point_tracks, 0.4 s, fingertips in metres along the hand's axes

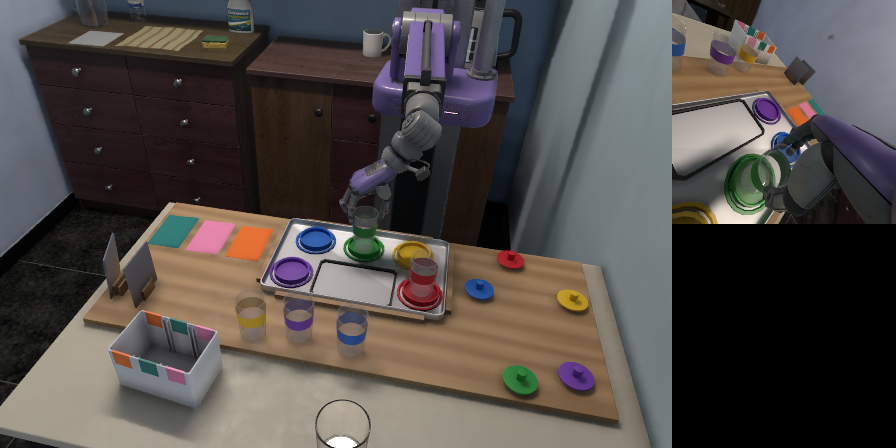R 67 -19 1209, -3 80 60, -99 7 -14, 52, tips 15 13 122, 23 80 123, 6 80 123, -8 29 64, -16 31 56. Base. Camera 1662, 2 -80 -60
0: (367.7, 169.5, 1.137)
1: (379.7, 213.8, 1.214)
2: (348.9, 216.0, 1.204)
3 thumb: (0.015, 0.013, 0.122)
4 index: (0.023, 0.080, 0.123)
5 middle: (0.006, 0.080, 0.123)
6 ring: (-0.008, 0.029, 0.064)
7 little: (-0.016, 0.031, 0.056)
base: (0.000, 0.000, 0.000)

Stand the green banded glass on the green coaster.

0: (368.7, 168.8, 1.137)
1: (377.5, 213.4, 1.213)
2: (353.1, 215.2, 1.205)
3 thumb: (0.015, 0.027, 0.119)
4 index: (0.024, 0.075, 0.123)
5 middle: (0.006, 0.069, 0.121)
6 ring: (-0.008, 0.028, 0.063)
7 little: (-0.016, 0.031, 0.057)
